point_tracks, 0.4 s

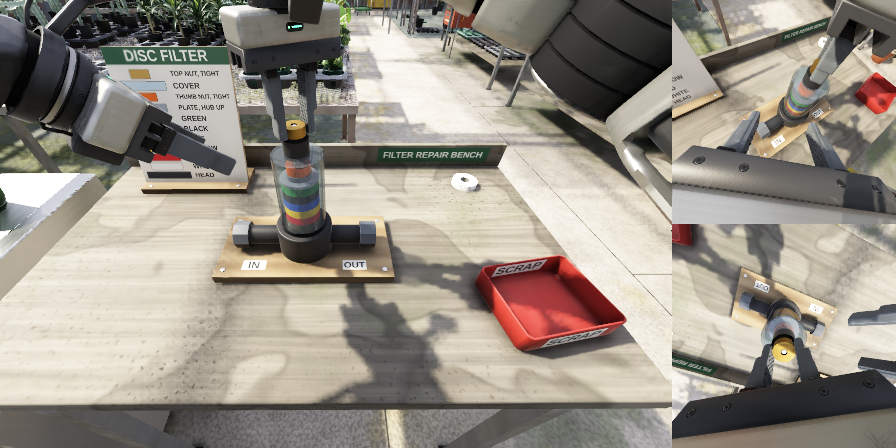R -54 -126 355, 0 73 69, -82 39 -41, 29. L -154 -86 332, 49 17 85, 71 48 -51, 65. Base. Head 0 43. Camera 391, 0 -73 -69
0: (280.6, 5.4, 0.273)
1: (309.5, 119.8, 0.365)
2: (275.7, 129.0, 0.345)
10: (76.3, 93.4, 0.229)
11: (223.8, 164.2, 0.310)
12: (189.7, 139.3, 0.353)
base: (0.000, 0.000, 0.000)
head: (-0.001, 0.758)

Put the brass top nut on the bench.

0: (280.2, 0.6, 0.271)
1: (315.0, 123.5, 0.348)
2: (271.0, 119.0, 0.358)
10: (75.9, 93.2, 0.229)
11: (223.7, 164.1, 0.310)
12: (189.6, 139.1, 0.353)
